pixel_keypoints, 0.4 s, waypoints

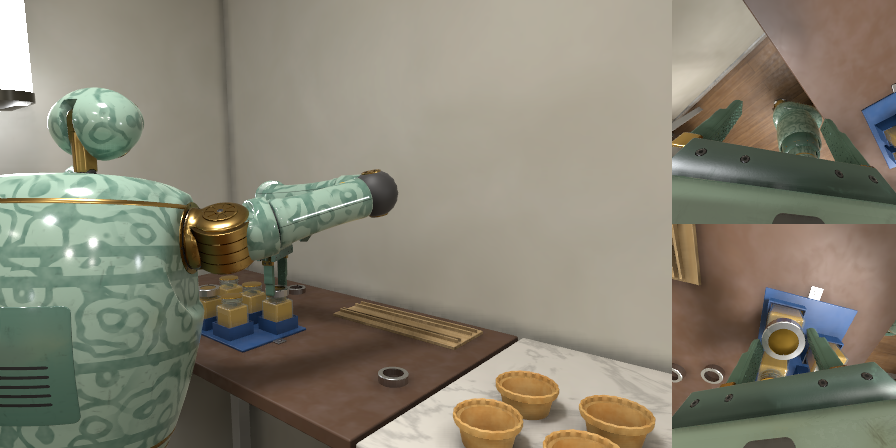R -143 150 1238, 2 99 15, -29 15 -94, 62. L -640 103 1326, 2 99 15, 100 -1 -7, 110. Base. Camera 435, -2 -99 -14

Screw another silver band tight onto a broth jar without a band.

R438518500445586494434596507 B500500500
